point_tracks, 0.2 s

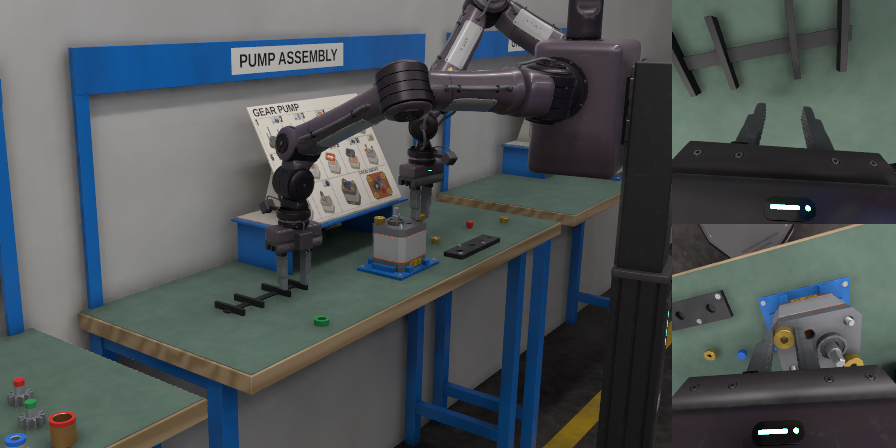R 198 -25 1921, -1 97 25, -71 17 -68, 25. L -86 118 1687, -1 97 26, 79 -15 59, 43. Base. Camera 1444, 1 -97 -26
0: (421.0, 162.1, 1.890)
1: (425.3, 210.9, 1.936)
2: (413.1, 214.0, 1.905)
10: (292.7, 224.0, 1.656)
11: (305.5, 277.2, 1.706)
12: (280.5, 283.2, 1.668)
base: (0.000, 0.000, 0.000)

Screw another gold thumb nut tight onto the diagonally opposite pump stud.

0: (420.8, 162.3, 1.890)
1: (423.0, 212.4, 1.924)
2: (415.1, 212.9, 1.919)
10: (292.5, 224.0, 1.657)
11: (305.4, 277.2, 1.706)
12: (280.4, 283.2, 1.669)
